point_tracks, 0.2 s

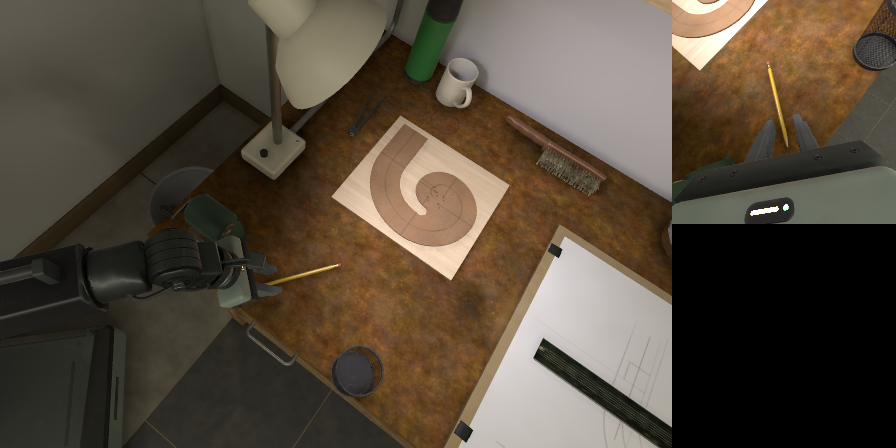R -126 110 778, 38 25 89, 27 89 -36, 32. Camera 809, 10 -40 -91
0: (232.7, 271.0, 0.671)
1: (267.5, 267.1, 0.788)
2: (273.0, 292.4, 0.769)

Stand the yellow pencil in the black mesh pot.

0: (238.5, 268.8, 0.676)
1: (269.2, 265.1, 0.795)
2: (275.7, 289.9, 0.776)
